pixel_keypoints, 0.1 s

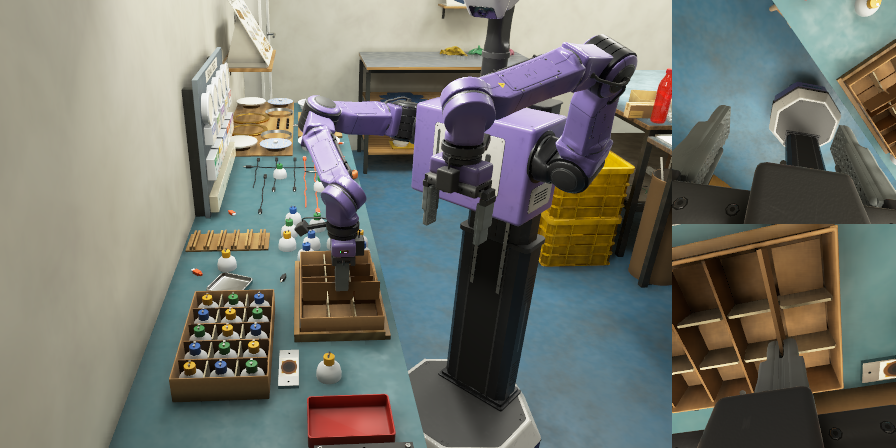R 12 132 1267, -1 90 44, 6 44 -90, 2. L 205 4 995, -1 90 44, -70 -32 63, 94. Base. Camera 778, 1 -90 -44

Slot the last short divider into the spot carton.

R506532509504597511505608506 L624404500 B500500500
